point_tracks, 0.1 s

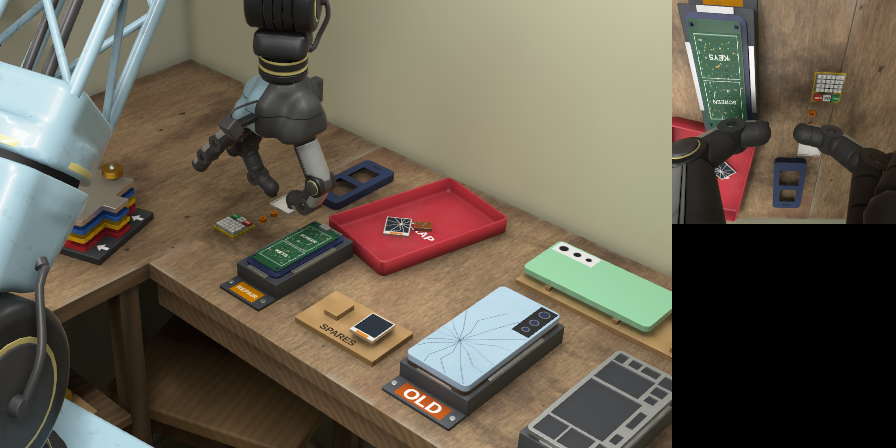R -70 -34 1453, -4 84 54, -73 -39 56, 22, tips 0 -25 158, 30 124 157, 0 20 160, -30 125 157. Camera 806, 2 -85 -53
0: (281.8, 114.4, 1.388)
1: (292.1, 203.2, 1.441)
2: (269.7, 190.9, 1.465)
3: (0.000, -0.025, 0.158)
4: (0.030, 0.124, 0.157)
5: (0.000, 0.020, 0.160)
6: (-0.030, 0.125, 0.157)

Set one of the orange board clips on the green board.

0: (277.7, 108.1, 1.416)
1: (284.3, 193.6, 1.473)
2: (267.2, 183.9, 1.491)
3: (0.000, -0.022, 0.157)
5: (0.000, 0.015, 0.159)
6: (-0.030, 0.124, 0.158)
